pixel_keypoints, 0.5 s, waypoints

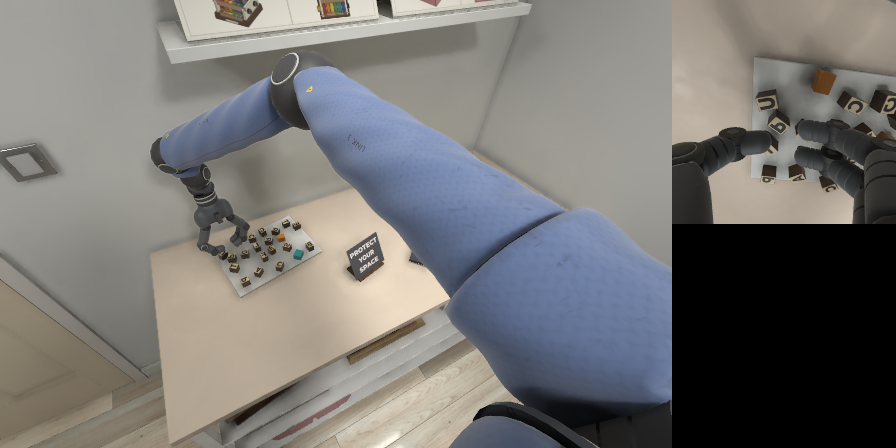R -344 74 981, 14 79 60, 75 -48 45, 24, tips 0 -24 158, 15 23 160, -15 22 160. Camera 810, 0 -71 -70

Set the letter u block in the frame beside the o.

R369495508377545507392530514t500500500i500499501m500500500
